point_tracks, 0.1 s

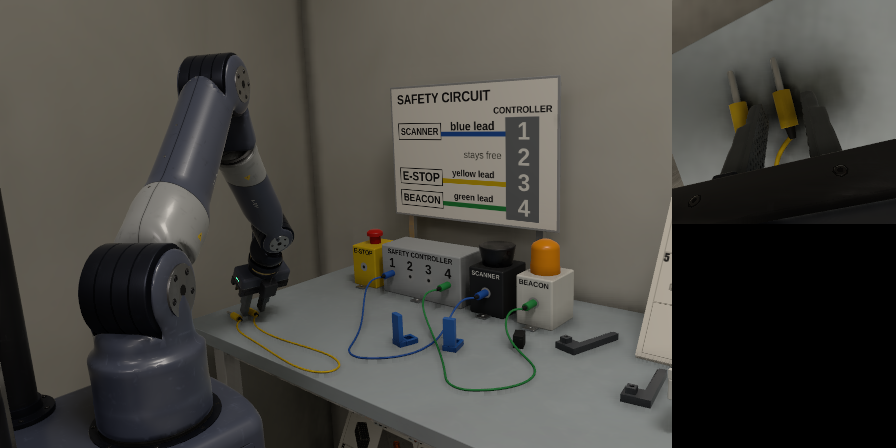R -181 182 1329, -25 75 61, 82 -17 55, 30. Base. Camera 462, -7 -98 -21
0: (262.1, 267.3, 1.256)
1: (241.7, 309.1, 1.315)
2: (262.2, 303.6, 1.343)
base: (0.000, 0.000, 0.000)

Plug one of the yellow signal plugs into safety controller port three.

0: (262.2, 269.5, 1.258)
1: (241.9, 311.1, 1.318)
2: (262.4, 305.5, 1.345)
